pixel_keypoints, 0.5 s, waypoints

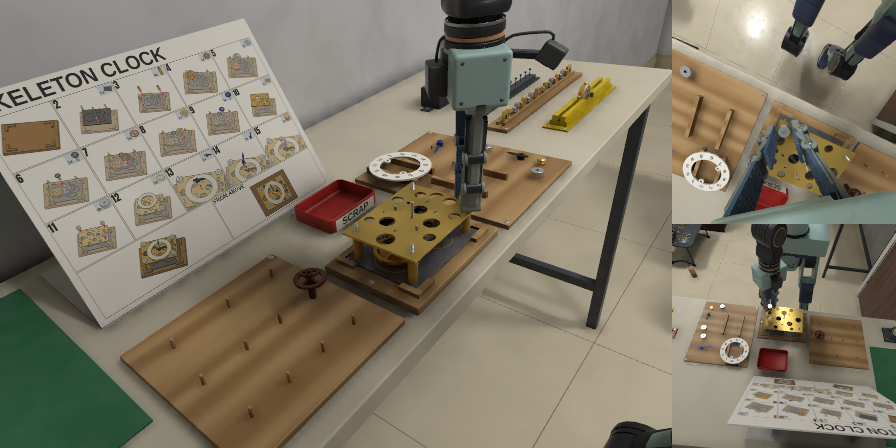R 168 -45 642, 11 84 54, -2 54 -84, 26. Base. Camera 396, -11 -84 -53

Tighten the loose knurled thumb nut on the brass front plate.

R633310503611443486648449517 B500500500
